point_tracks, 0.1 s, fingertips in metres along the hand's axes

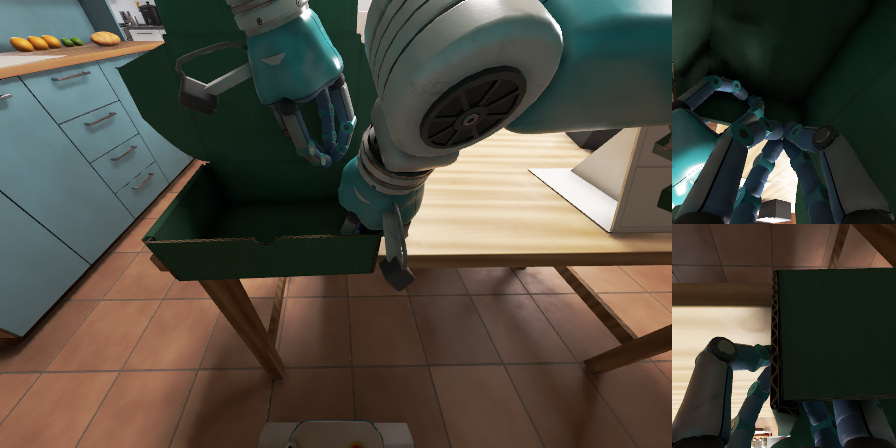R 40 -5 309, -6 35 93, -72 -66 20, 12, tips 0 -14 118, 11 0 117, 0 11 119, -15 0 120. L -11 -88 274, 28 58 76, -92 -7 39, 5, tips 0 8 124, 10 0 123, 0 -10 123, -7 0 124. Base. Head 0 43. Camera 1012, 0 -73 -68
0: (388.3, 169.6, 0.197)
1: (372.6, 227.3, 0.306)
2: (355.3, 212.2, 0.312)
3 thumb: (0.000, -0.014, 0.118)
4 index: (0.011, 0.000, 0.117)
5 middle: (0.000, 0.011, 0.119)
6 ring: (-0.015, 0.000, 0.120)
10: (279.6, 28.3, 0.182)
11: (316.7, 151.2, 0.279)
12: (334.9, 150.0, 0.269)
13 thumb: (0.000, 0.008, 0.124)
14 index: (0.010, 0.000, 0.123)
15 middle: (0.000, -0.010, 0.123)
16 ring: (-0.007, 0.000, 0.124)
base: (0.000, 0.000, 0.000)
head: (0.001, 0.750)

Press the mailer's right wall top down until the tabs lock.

0: (387.9, 170.9, 0.199)
1: (369.0, 225.8, 0.308)
2: (358.1, 216.4, 0.313)
3 thumb: (0.000, -0.005, 0.112)
4 index: (-0.007, 0.000, 0.105)
5 middle: (0.000, -0.014, 0.101)
6 ring: (0.013, 0.000, 0.101)
10: (295.8, 32.6, 0.190)
11: (333.0, 149.2, 0.285)
12: (346.9, 149.1, 0.275)
13 thumb: (0.000, 0.002, 0.123)
14 index: (0.005, 0.000, 0.123)
15 middle: (0.000, -0.005, 0.123)
16 ring: (-0.002, 0.000, 0.123)
head: (0.000, 0.749)
